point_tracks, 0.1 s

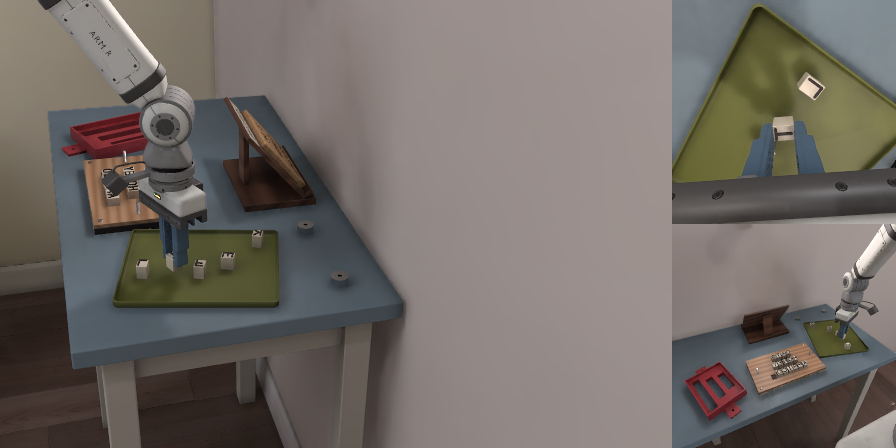R -242 45 1303, -5 87 50, -67 -39 63, 19. Base. Camera 1596, 5 -87 -49
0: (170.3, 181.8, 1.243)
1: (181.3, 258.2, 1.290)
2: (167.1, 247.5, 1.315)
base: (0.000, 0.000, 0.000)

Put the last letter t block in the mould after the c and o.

0: (166.2, 163.6, 1.243)
1: (175.8, 239.2, 1.293)
2: (164.6, 231.7, 1.311)
